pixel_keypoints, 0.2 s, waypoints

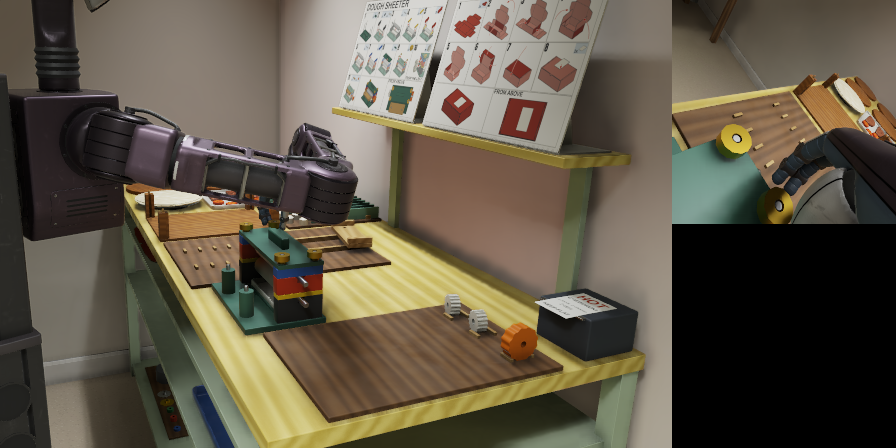R -127 -4 1337, -3 97 26, -70 -20 68, 36, tips 13 15 105, 20 64 106, 5 63 106, -8 34 55, -18 32 50. Base. Camera 486, 3 -96 -26

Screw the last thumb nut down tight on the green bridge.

R439411500446500502432493497t499505500i500494500m500494500r500500499l501500499 B500500500
